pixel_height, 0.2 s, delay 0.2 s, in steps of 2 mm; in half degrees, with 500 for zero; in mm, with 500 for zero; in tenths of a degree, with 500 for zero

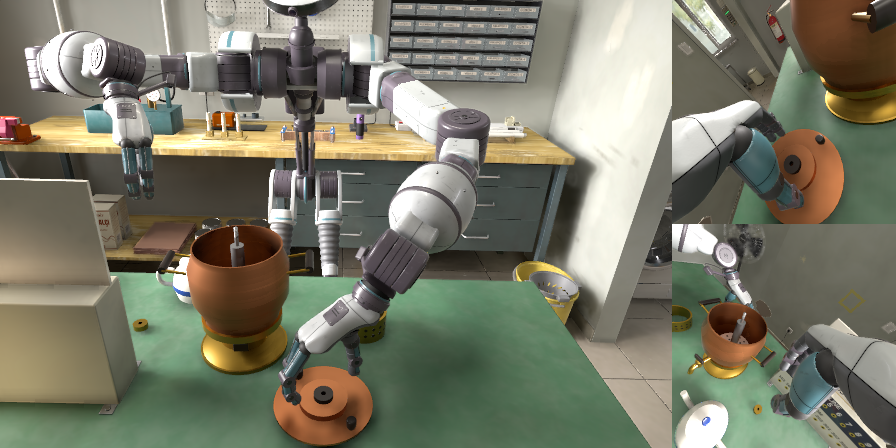R -379 334 861, 0 100 -1, 33 -1 -95, 46, tips 21 25 153, 29 91 154, 6 91 154. L -8 593 605, 0 100 0, 89 0 46, 100, tips 21 2 153, 30 -118 155, 6 -118 155. Base. Camera 1482, 1 43 90, 100 -2 0

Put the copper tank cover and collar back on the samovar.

R144184573500500500499t500501500i500500500m500501500 L323392426500503499500t500500500m499500500 B500500500
